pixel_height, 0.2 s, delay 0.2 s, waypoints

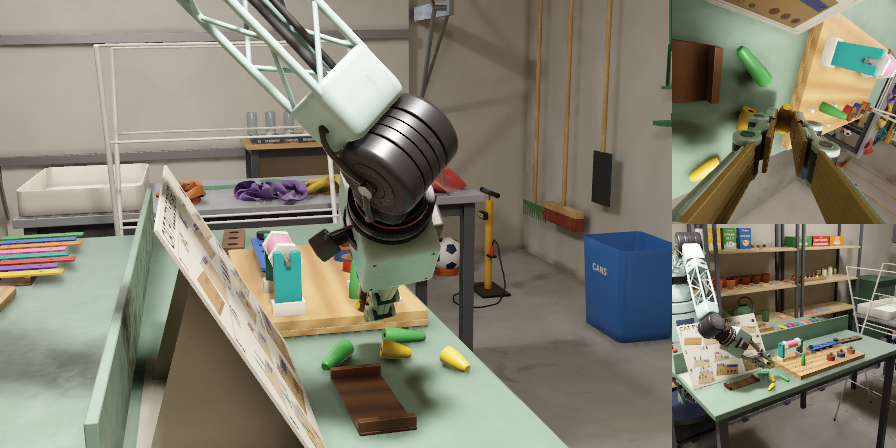R 44 307 998, -4 65 76, -21 -75 63, 19. Base. Camera 396, 0 20 98, 100 2 0

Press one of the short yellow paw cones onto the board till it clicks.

R371283088501544552481 B500500500
